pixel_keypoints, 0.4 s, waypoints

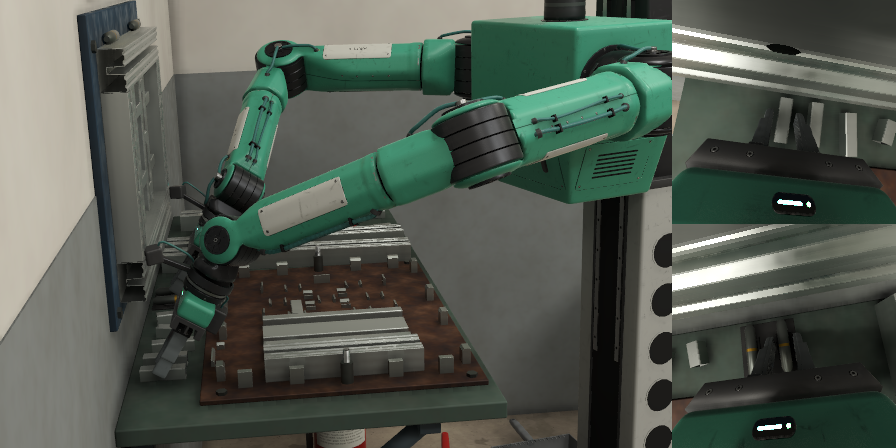R -287 109 1769, -55 82 16, -10 -25 96, 27. L -250 201 1409, -49 85 18, -8 -25 96, 31. Base. Camera 563, -4 -97 -26

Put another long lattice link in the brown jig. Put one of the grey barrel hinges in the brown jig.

R377508500341593505342585495 L366602500328700493327712508 B500500500
